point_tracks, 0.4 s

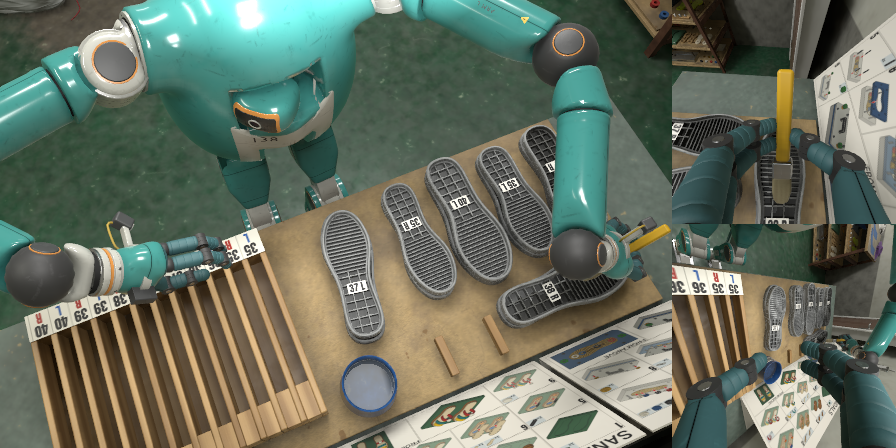R -182 60 855, 67 1 74, 63 -53 -56, 36, tips 0 -27 146, 12 26 147, -12 26 147. L 494 43 1000, 68 0 74, 39 85 -36, 10, tips 0 13 145, 12 -14 146, -12 -13 146. Base. Camera 1118, -2 -38 -93
0: (131.5, 269.2, 0.766)
1: (198.8, 274.4, 0.870)
2: (218.8, 255.1, 0.839)
3: (0.000, -0.027, 0.146)
4: (0.012, 0.026, 0.147)
5: (-0.012, 0.026, 0.147)
10: (604.2, 250.8, 0.912)
11: (633.7, 256.2, 0.995)
12: (623.7, 240.8, 1.005)
13: (0.000, 0.013, 0.145)
14: (0.012, -0.014, 0.146)
15: (-0.012, -0.013, 0.146)
base: (0.000, 0.000, 0.000)

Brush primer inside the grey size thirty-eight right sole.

0: (131.4, 269.3, 0.766)
1: (198.8, 274.4, 0.870)
2: (218.6, 255.3, 0.839)
10: (548.5, 276.9, 0.921)
11: (581.7, 276.6, 1.005)
12: (575.6, 266.2, 1.011)
13: (0.000, -0.010, 0.133)
14: (0.012, 0.004, 0.138)
15: (-0.012, 0.004, 0.139)
